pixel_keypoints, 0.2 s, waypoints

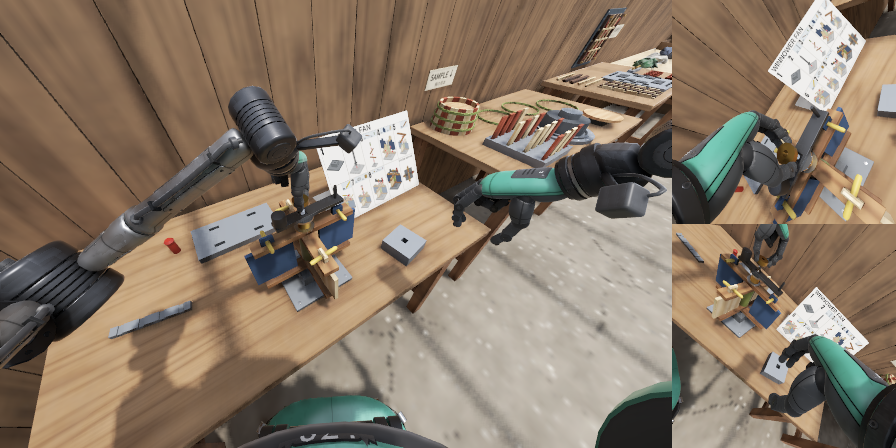R 259 8 408, -1 69 73, -69 -53 49, 50, tips 15 14 124, 24 79 125, 6 79 125, -10 40 66, -22 39 59. L -74 -52 467, 0 69 73, 6 73 -69, 27, tips 15 -26 124, 24 -67 125, 6 -68 125, -10 -43 56, -22 -42 51. Base. Head -3 41. Camera 592, 1 -69 -73

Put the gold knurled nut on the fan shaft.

R679421500658520503623491497t500500500i500500500m500500500r500500500l500500500 L458387520464473528465459505t501485496i499508498m500508497r500500500l501501501 B500500500
